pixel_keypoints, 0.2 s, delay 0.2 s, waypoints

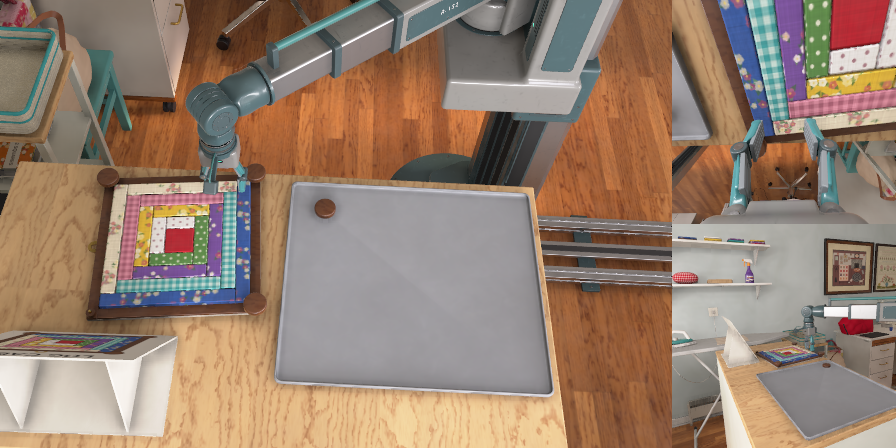R -222 -82 1423, -3 52 86, -100 -5 -1, 52. Camera 1220, 3 -54 -84

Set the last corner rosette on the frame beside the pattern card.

R422392504443445504409442504
